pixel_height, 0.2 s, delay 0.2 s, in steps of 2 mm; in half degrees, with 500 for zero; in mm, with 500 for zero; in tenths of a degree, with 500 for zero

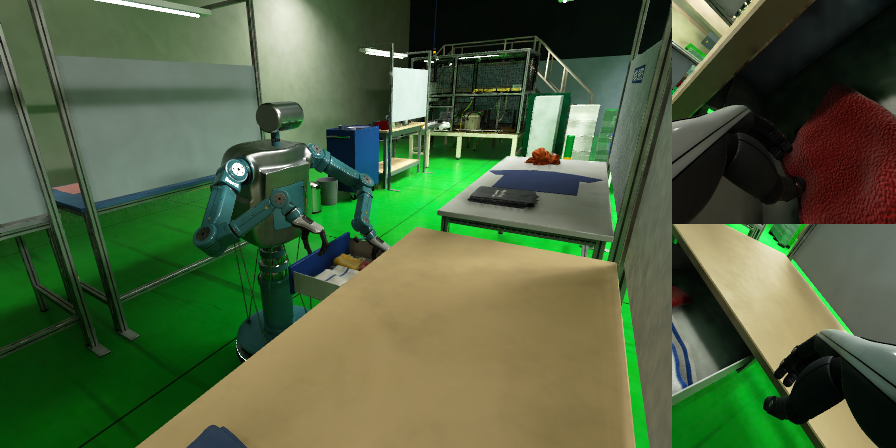R -91 525 1180, 3 100 -1, 97 -3 -26, 25, tips 15 27 124, 21 67 125, 4 67 125. L 193 764 1535, 0 100 0, -96 0 29, 35, tips 15 -22 124, 21 -72 126, 4 -72 125. Base. Camera 1435, -1 34 94, 100 3 0

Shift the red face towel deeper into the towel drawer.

R314250454500500500500t500500500i500499500m500500500 L381263336500500500501t500500500i500500500m500500500 B500500500
